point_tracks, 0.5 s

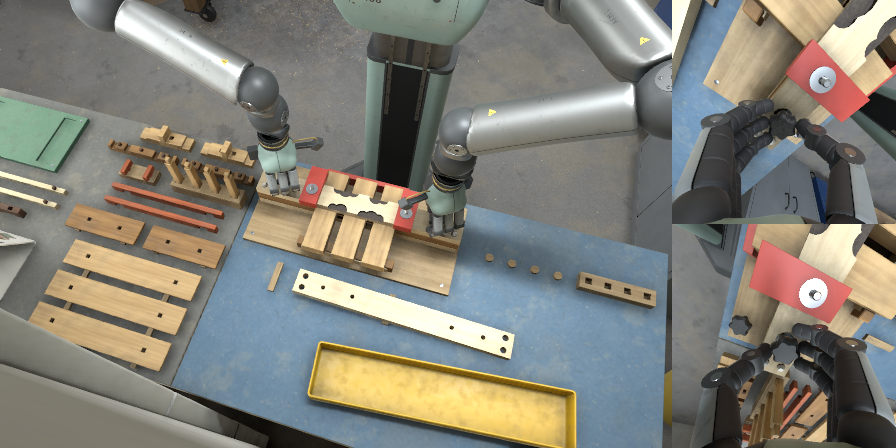R -117 -102 1143, 3 44 90, 20 88 -44, 28, tips 0 -22 143, 23 18 145, 0 24 146, -23 18 145. L 213 -15 1086, 3 45 89, -30 -85 44, 30, tips 0 23 145, 23 -20 146, 0 -25 147, -23 -20 147. Base. Camera 1064, -3 -44 -90
0: (275.1, 146.5, 1.035)
1: (280.9, 168.2, 1.154)
2: (284.2, 186.3, 1.133)
3: (0.000, -0.022, 0.143)
4: (0.023, 0.018, 0.145)
5: (0.000, 0.024, 0.146)
6: (-0.023, 0.018, 0.145)
10: (444.2, 186.9, 0.979)
11: (430.7, 206.0, 1.097)
12: (440.0, 226.0, 1.074)
13: (0.000, 0.023, 0.145)
14: (0.023, -0.020, 0.146)
15: (0.000, -0.025, 0.147)
16: (-0.023, -0.020, 0.147)
base: (0.000, 0.000, 0.000)

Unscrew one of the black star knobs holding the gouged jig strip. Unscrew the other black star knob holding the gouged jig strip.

0: (274.5, 147.0, 1.034)
1: (275.2, 176.4, 1.144)
2: (289.1, 179.1, 1.140)
3: (0.000, -0.006, 0.138)
4: (0.023, 0.012, 0.144)
5: (0.000, 0.011, 0.143)
6: (-0.023, 0.012, 0.144)
10: (444.2, 187.0, 0.978)
11: (427.6, 215.1, 1.087)
12: (443.5, 216.7, 1.084)
13: (0.000, 0.004, 0.138)
14: (0.023, -0.010, 0.144)
15: (0.000, -0.009, 0.142)
16: (-0.023, -0.011, 0.144)
